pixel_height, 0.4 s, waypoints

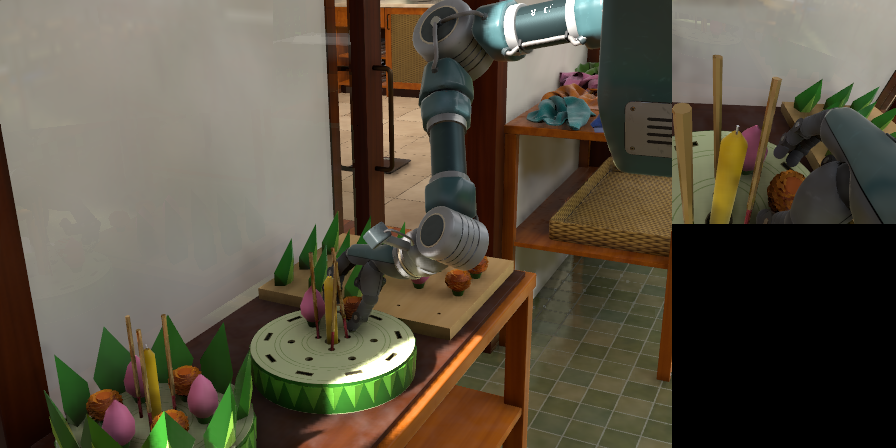R -12 521 1094, -47 88 5, -42 -28 86, 49, tips 15 12 124, 24 76 125, 6 76 125, -9 40 66, -21 39 59. Base. Camera 601, -1 34 94, 100 4 0

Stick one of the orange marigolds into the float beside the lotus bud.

R342308078501500500498t496502500i500500500m500500500l500500500 B500500500
